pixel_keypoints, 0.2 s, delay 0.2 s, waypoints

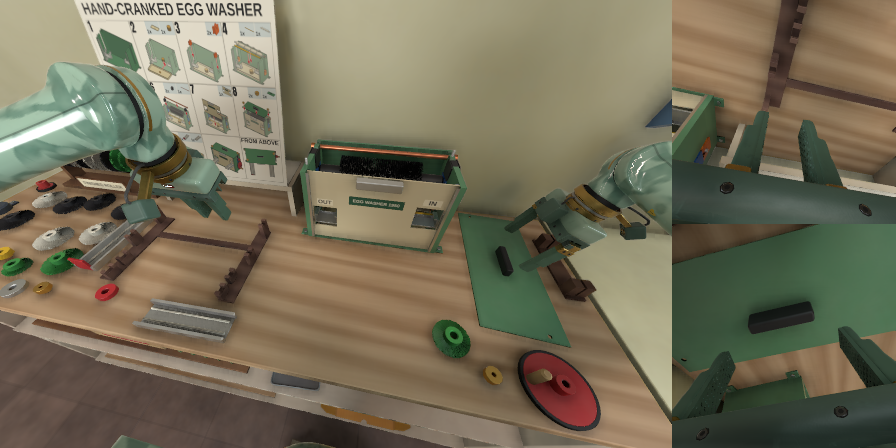R 403 47 491, -33 61 72, -25 68 -69, 101. L -229 -23 423, 5 49 87, -98 -13 13, 31. Base. Head 11 45. Camera 455, 0 -71 -71

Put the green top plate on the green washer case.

R742477501673502500691563500 L334413500 B500500500
